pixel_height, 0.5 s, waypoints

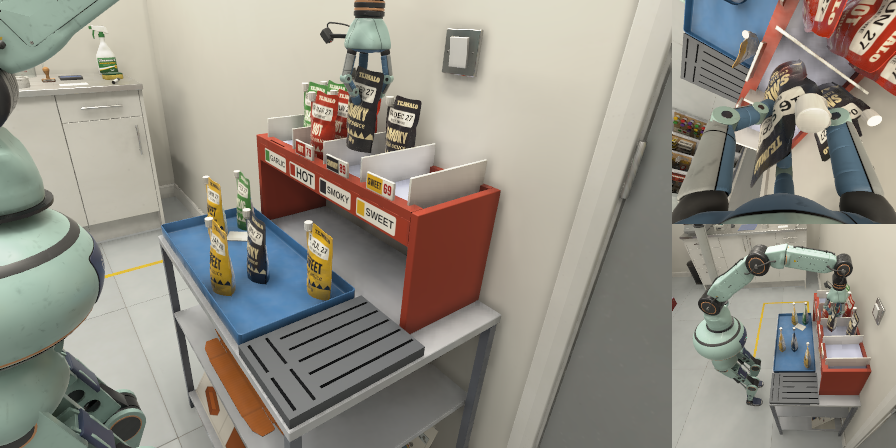R 62 149 906, -1 100 0, 82 1 58, 17, tips 0 -18 147, 13 7 146, -14 9 145. Base. Camera 571, 1 44 90, 100 -2 0

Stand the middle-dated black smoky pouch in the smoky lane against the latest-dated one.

R381119370501500499485t500509496i490494494m509494495 B500500500
